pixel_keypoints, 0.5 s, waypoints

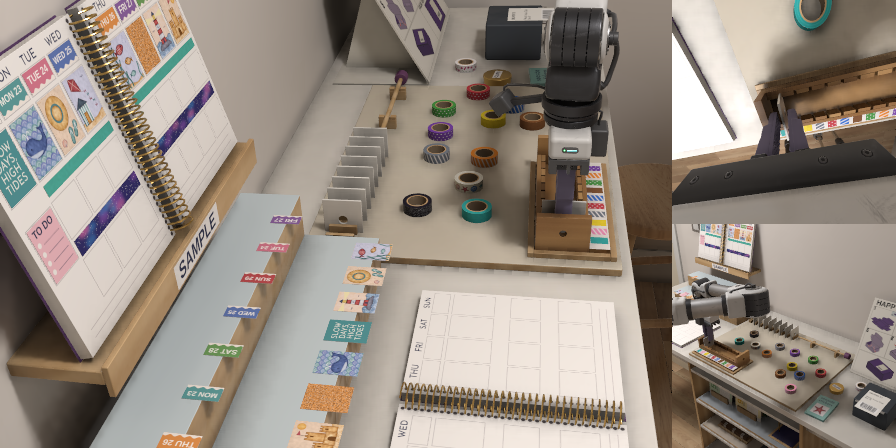R 294 -26 1071, 8 84 53, 21 -54 82, 12. Camera 647, -8 -84 -53

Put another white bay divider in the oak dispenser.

R711321496706458496707440497
